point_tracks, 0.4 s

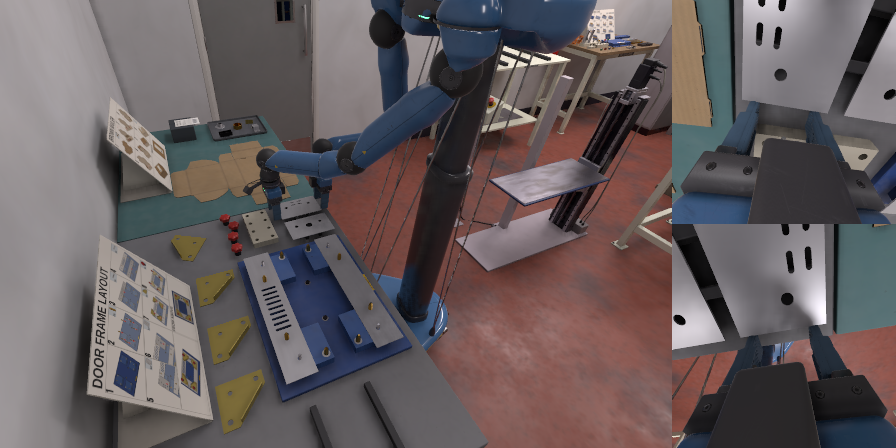R -60 -93 1408, -6 78 63, -41 -59 70, 60. L -231 -48 1346, 0 76 65, 40 60 -69, 60. Base. Camera 861, 3 -77 -64
0: (320.7, 173.3, 1.332)
1: (323.7, 205.2, 1.380)
2: (316.0, 194.1, 1.436)
10: (270.0, 184.0, 1.268)
11: (276.7, 216.6, 1.318)
12: (270.7, 204.4, 1.374)
base: (0.000, 0.000, 0.000)

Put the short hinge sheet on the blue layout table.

0: (318.8, 173.1, 1.329)
1: (321.9, 205.1, 1.376)
2: (314.2, 194.0, 1.432)
10: (272.0, 183.3, 1.269)
11: (278.6, 215.8, 1.320)
12: (272.6, 203.7, 1.375)
